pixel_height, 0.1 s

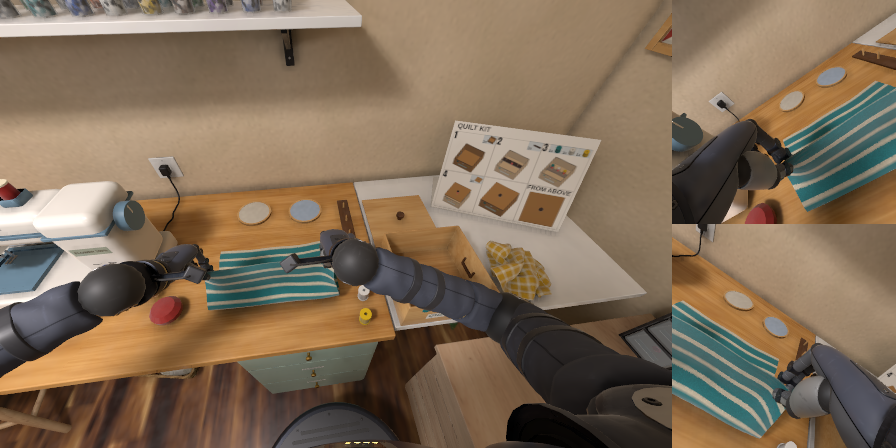R -22 512 339, -12 99 9, -14 -11 98, 0, tips 18 43 123, 22 57 127, 4 54 127, -12 46 121, -28 49 109. L -301 511 300, 9 99 12, 13 11 -99, 1, tips 16 -47 123, 22 -58 128, 5 -67 123, -12 -59 121, -28 -58 109. Base. Head -8 48. Camera 657, 0 74 67, 100 0 0

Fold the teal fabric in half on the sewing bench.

R324258138496500499500t502530484i497477490m500489494r500498499l500501500 L206271139496499499499t504470483i496529487m500500500r500502499l500500500 B500500500
